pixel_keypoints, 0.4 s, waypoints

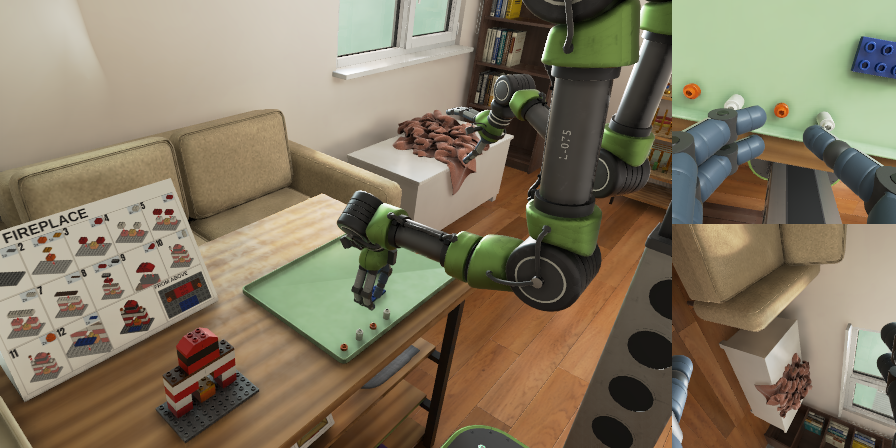R 361 -257 1454, -47 5 88, -30 -95 -10, 126, tips 0 -75 146, 12 74 147, -12 74 147. L 79 157 1079, -5 87 48, 59 -36 72, 26, tips 0 22 145, 12 -21 146, -12 -21 147. Base. Camera 751, 4 -87 -50

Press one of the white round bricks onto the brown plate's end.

R653353500629403500616330500t500500500i500500500m500500500 L557544534559604534545619534t500500500i500500500m500500500 B501499500
